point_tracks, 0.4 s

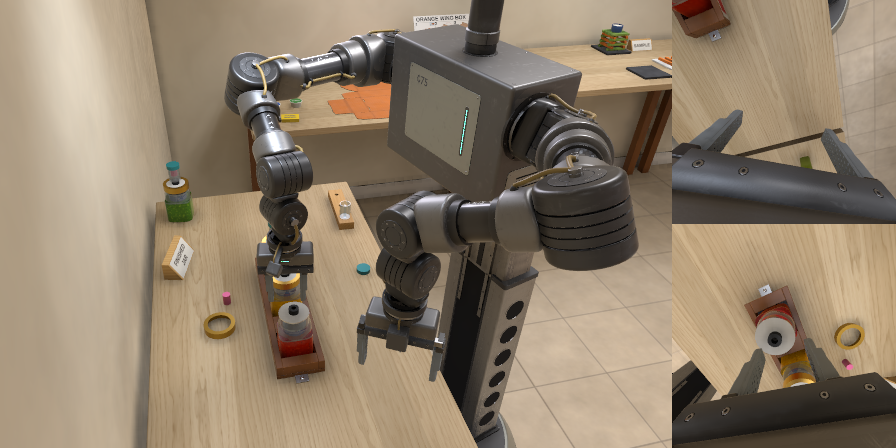R -103 147 1198, -2 83 56, -100 3 -6, 55. L 104 236 964, -1 82 57, 96 18 -23, 110. Base. Camera 1832, 1 -82 -57
0: (284.0, 247.3, 1.130)
1: (304.0, 292.6, 1.200)
2: (268.0, 293.8, 1.195)
10: (402.4, 310.6, 0.896)
11: (435.0, 372.2, 0.949)
12: (359.3, 354.1, 0.979)
base: (0.000, 0.000, 0.000)

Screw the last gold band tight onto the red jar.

0: (247.3, 238.3, 1.157)
1: (278.3, 277.4, 1.243)
2: (223.5, 290.4, 1.205)
10: (402.2, 310.3, 0.896)
11: (434.9, 371.9, 0.949)
12: (359.2, 353.8, 0.979)
